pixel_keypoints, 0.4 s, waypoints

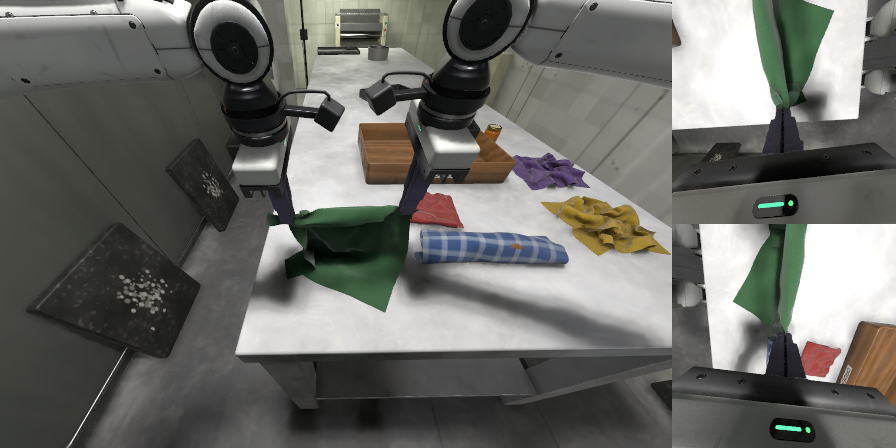R 129 -33 404, 0 58 81, -1 -81 58, 2. L -89 -16 407, 0 58 82, 1 82 -58, 2. Base. Head 0 45. Camera 429, 0 -71 -71

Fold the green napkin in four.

R583397604565476586564466576 L441415598454491581454480572 B500500500 E499500
